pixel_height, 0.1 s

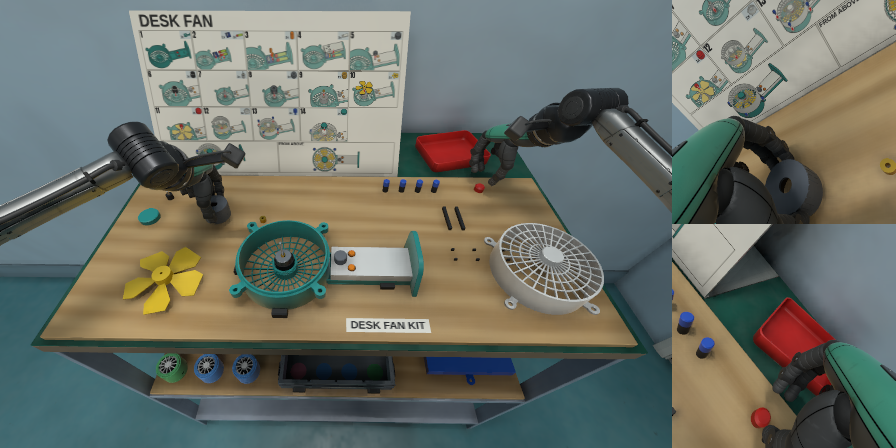R 319 409 504, 0 100 -1, -32 0 95, 32, tips 15 24 125, 24 70 125, 6 71 125, -10 40 66, -21 39 59. L -240 420 418, 0 100 0, 16 0 -99, 44, tips 15 -15 124, 24 -75 125, 6 -74 125, -10 -40 64, -22 -40 57. Base. Head 0 40. Camera 469, 0 75 66, 100 0 0

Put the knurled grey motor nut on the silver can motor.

R485172060500500500501t500500500i500499500m500500500r500500500l500499500 L217199080500500500485t501482498i499509499m500510498r500500497l501499498 B500500500
